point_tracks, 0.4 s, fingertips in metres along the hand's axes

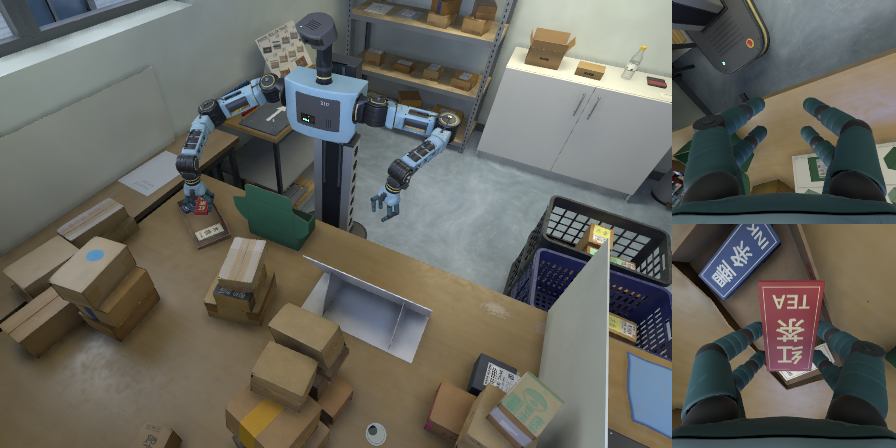R -569 -74 1586, -3 70 71, 100 -2 7, 49, tips 19 -26 130, 19 39 131, -19 39 131, -19 -27 130. L 182 -45 1483, -19 63 75, 60 68 -42, 39, tips 18 27 131, 19 -28 131, -19 -28 131, -19 28 131. Base. Camera 1186, 3 -70 -72
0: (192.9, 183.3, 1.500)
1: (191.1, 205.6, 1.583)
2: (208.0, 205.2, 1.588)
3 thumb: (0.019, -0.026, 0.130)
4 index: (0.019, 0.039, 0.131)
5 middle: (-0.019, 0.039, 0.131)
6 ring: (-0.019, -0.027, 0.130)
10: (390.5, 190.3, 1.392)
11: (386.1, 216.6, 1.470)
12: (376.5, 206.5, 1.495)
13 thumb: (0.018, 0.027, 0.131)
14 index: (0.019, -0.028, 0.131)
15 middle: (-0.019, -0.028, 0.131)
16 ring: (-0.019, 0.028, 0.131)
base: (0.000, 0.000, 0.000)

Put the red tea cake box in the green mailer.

0: (217.6, 170.8, 1.505)
1: (216.6, 193.0, 1.592)
2: (229.4, 193.9, 1.591)
3 thumb: (0.019, -0.016, 0.128)
4 index: (0.019, 0.020, 0.128)
5 middle: (-0.019, 0.020, 0.128)
6 ring: (-0.019, -0.009, 0.125)
10: (390.6, 190.2, 1.393)
11: (386.2, 216.5, 1.470)
12: (376.5, 206.4, 1.495)
16 ring: (-0.019, 0.029, 0.131)
